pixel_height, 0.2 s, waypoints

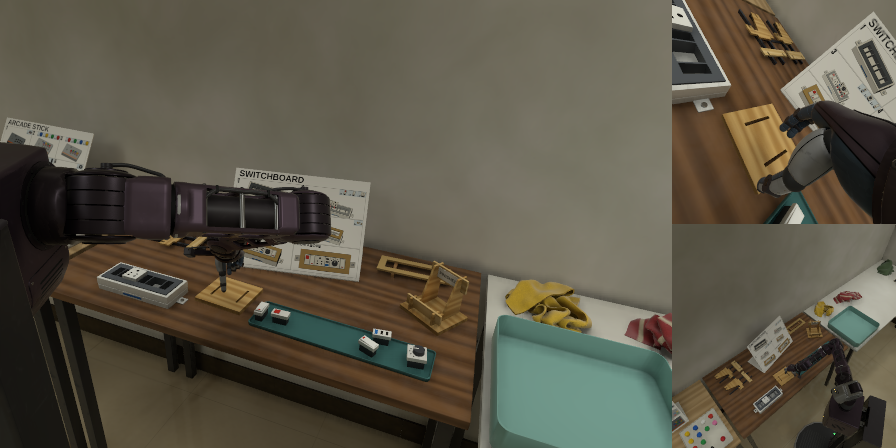R -235 627 932, 0 100 0, -13 0 99, 61, tips 13 2 104, 20 76 105, 6 76 105, -8 34 55, -18 33 50. Base. Camera 722, 3 44 90, 100 -7 0

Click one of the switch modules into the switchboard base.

R247284092500530500501t500500500i500500500m500500500r500500500l500500500 B500500500
